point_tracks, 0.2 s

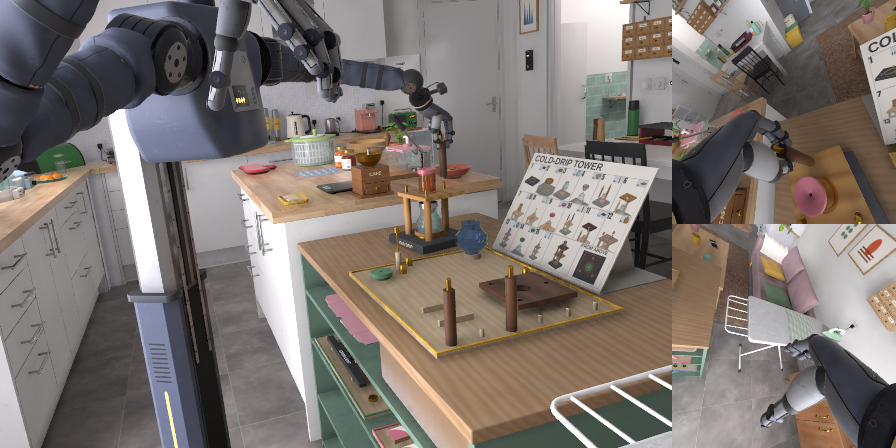R -60 -124 510, 9 97 24, 96 -3 -26, 96, tips 15 -12 123, 21 106 124, 4 106 125, -13 107 122, -28 104 102. L 327 -245 1663, 9 97 24, -79 22 -58, 14, tips 15 -33 124, 23 -62 125, 5 -62 124, -10 -43 56, -22 -42 51. Base. Camera 496, -9 -97 -24
0: (254.7, -46.6, 0.481)
1: (215.5, 97.0, 0.525)
2: (330.2, 85.7, 0.494)
3: (0.015, -0.012, 0.123)
4: (0.021, 0.106, 0.124)
5: (0.004, 0.106, 0.125)
6: (-0.013, 0.107, 0.122)
7: (-0.028, 0.104, 0.102)
10: (439.3, 103.8, 1.635)
11: (437.5, 144.3, 1.653)
12: (444.9, 142.8, 1.673)
13: (0.015, -0.033, 0.124)
14: (0.023, -0.062, 0.125)
15: (0.005, -0.062, 0.124)
16: (-0.010, -0.043, 0.056)
17: (-0.022, -0.042, 0.051)
base: (0.000, 0.000, 0.000)

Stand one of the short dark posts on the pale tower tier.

0: (254.8, -46.4, 0.481)
1: (215.5, 97.2, 0.525)
2: (330.4, 86.0, 0.494)
10: (439.1, 105.6, 1.643)
11: (439.0, 145.5, 1.666)
12: (443.3, 144.6, 1.678)
13: (0.016, -0.047, 0.119)
14: (0.022, -0.053, 0.122)
15: (0.005, -0.055, 0.122)
16: (-0.010, -0.043, 0.055)
17: (-0.021, -0.041, 0.051)
